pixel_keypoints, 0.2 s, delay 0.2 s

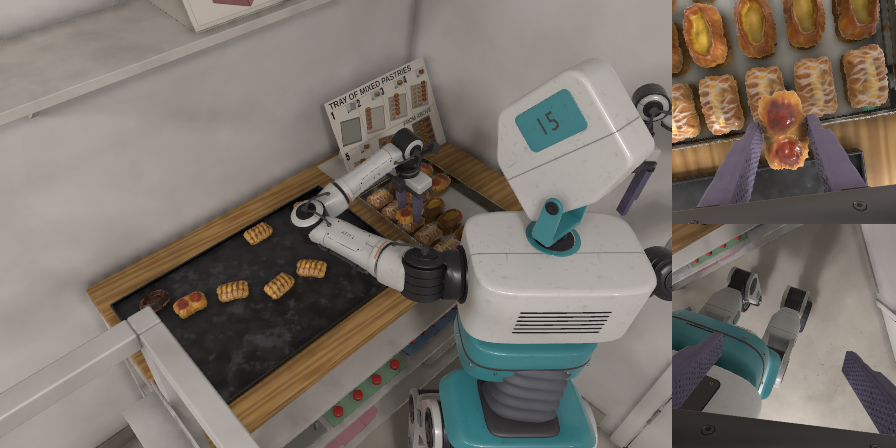R 583 -35 1248, -13 79 60, 98 0 22, 128. L 205 -36 1550, 13 61 78, 63 55 -54, 47. Base. Camera 1183, 0 -70 -72

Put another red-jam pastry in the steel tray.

R780407500728475500785476500 L595412536603463536587448532 B500500500
